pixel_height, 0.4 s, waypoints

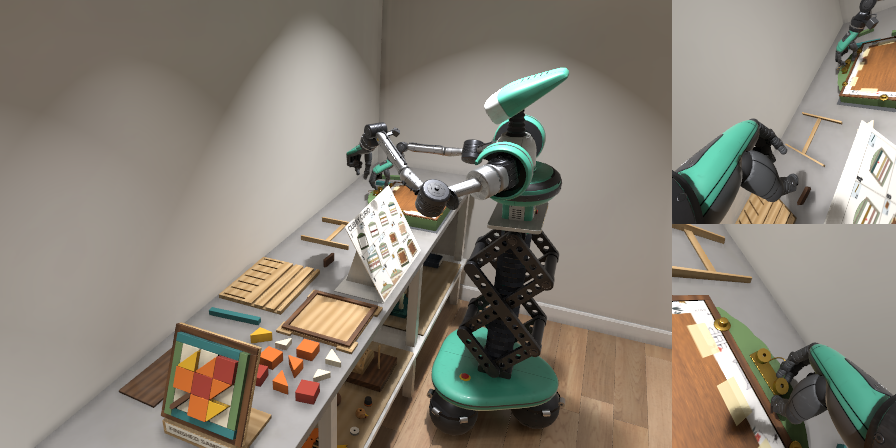R 210 1016 2520, 1 100 0, -100 1 -5, 25, tips 15 26 124, 23 66 125, 6 67 125, -10 42 60, -22 41 53. L 94 739 1971, 0 100 0, 52 0 -86, 20, tips 15 -22 124, 15 -71 125, 6 -43 74, -10 -41 66, -21 -39 60. Base. Camera 1089, 0 43 90, 100 0 0

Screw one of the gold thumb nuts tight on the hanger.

R379186075500475501496t501503500i501498500m500497500r500499506l501499506 L361173350500500500499t500500500i500500500m500500500r500500499l500500500 B500500500
